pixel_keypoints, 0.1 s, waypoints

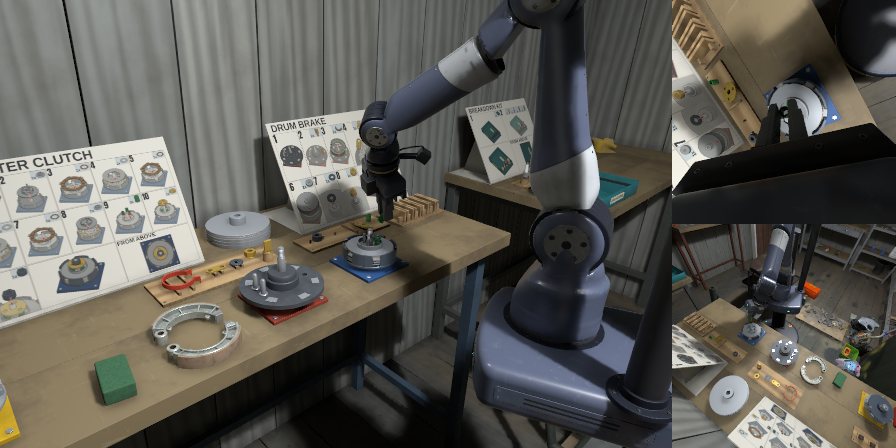R 108 -26 1057, 12 71 70, 40 61 -68, 13. Base. Camera 517, 1 -92 -39

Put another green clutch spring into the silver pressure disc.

R527434476531484485539487499 B500499500
